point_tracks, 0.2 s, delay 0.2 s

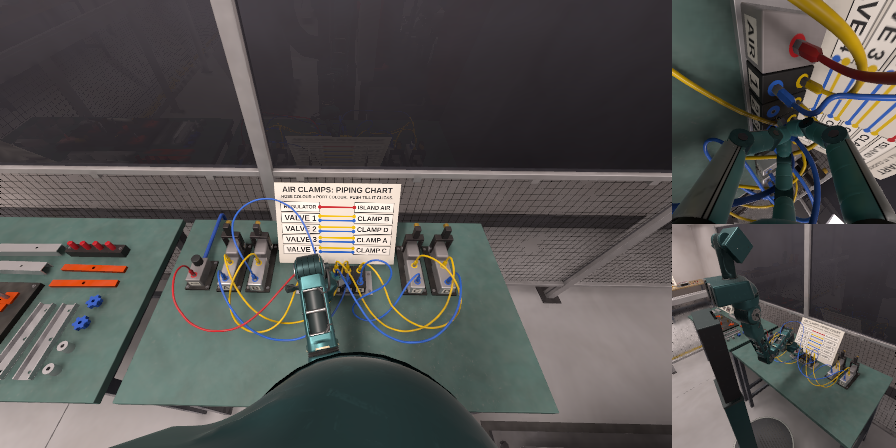R -6 175 851, 35 2 94, 36 -93 -12, 0, tips 0 1 147, 10 6 150, -10 6 150. Base. Head 13 51. Camera 869, 0 -63 -78
0: (317.5, 285.8, 0.739)
1: (331.9, 281.0, 0.852)
2: (334.2, 275.3, 0.850)
3: (0.000, 0.001, 0.147)
4: (0.010, 0.006, 0.150)
5: (-0.010, 0.006, 0.150)
base: (0.000, 0.000, 0.000)
head: (0.225, 0.889)

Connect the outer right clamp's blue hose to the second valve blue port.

0: (317.5, 285.9, 0.739)
1: (330.0, 285.8, 0.855)
2: (336.0, 270.7, 0.849)
3: (0.000, 0.021, 0.130)
4: (-0.023, -0.013, 0.120)
5: (0.023, -0.013, 0.120)
head: (0.227, 0.889)
